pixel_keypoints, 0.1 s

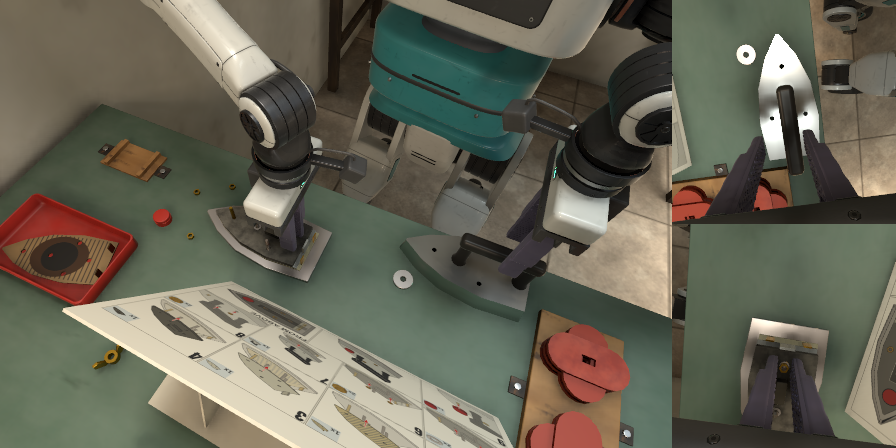R -69 19 621, -4 52 86, -37 79 -49, 16. L 238 35 528, -4 51 86, 40 -78 49, 46. Base. Camera 580, 4 -52 -86

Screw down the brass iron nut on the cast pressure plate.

R450450501456505499454529504 L724461501 B500500500
